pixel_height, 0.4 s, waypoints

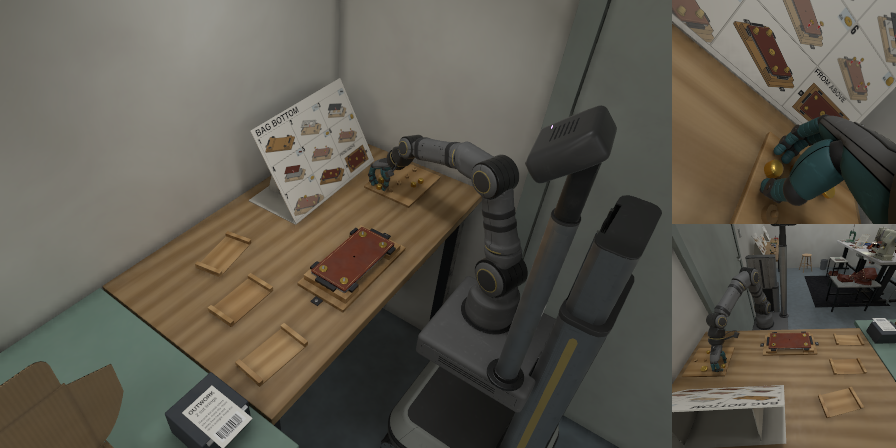R 148 983 1345, 0 100 0, -65 0 76, 29, tips 13 19 104, 20 60 105, 6 60 105. Base. Camera 1006, 1 65 76, 100 -1 0

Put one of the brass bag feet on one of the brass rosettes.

R378184023500500500488t500506500i500493500m500493500
